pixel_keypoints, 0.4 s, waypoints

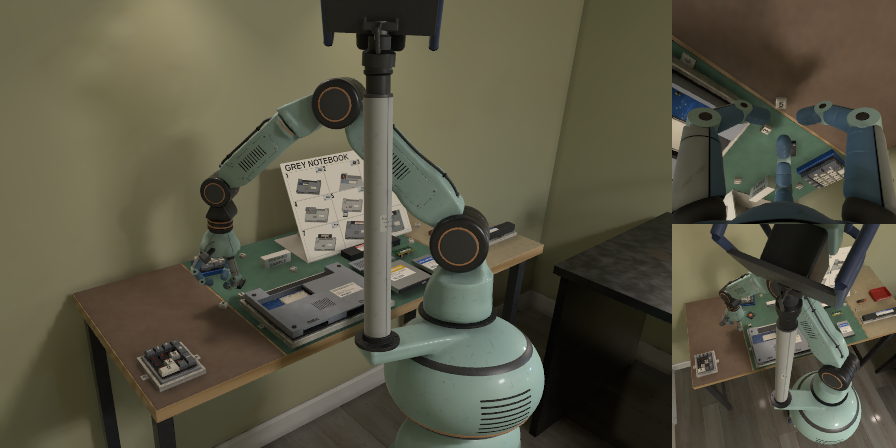R -286 149 1411, -8 92 39, -74 -32 59, 32, tips 0 -25 133, 21 12 133, -21 12 133. Base. Camera 1617, 3 -92 -39

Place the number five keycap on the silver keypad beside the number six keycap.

R385525517394593520382584516t500500501i500500500m500500500
